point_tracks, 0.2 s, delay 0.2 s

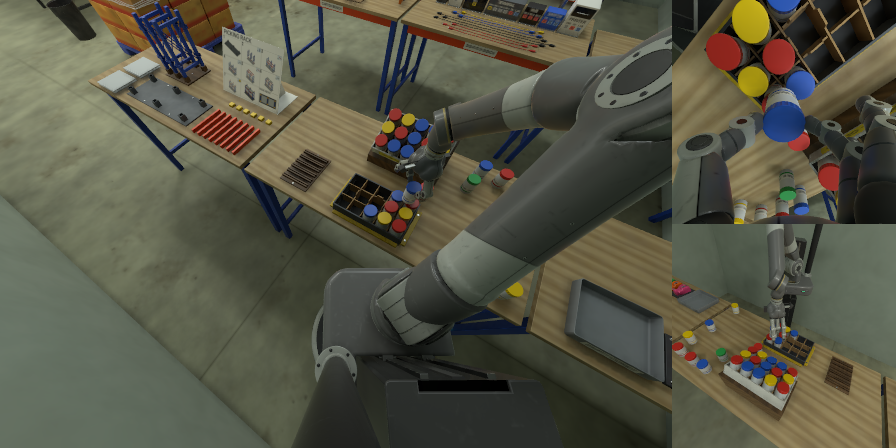R 290 -139 824, 0 41 91, -25 -88 40, 47, tips 0 -36 175, 30 95 177, 0 34 178, -30 94 176. Base. Camera 858, 0 -45 -89
0: (425.8, 164.1, 0.715)
1: (417.4, 192.8, 0.811)
2: (410.2, 178.1, 0.838)
3: (0.000, -0.036, 0.175)
4: (0.030, 0.095, 0.177)
5: (0.000, 0.034, 0.178)
6: (-0.030, 0.094, 0.176)
base: (0.000, 0.000, 0.000)

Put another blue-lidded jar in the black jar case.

0: (397.2, 163.0, 0.719)
1: (390.9, 190.1, 0.818)
2: (386.3, 178.6, 0.839)
3: (0.000, -0.017, 0.171)
4: (0.030, 0.094, 0.177)
5: (0.000, 0.004, 0.168)
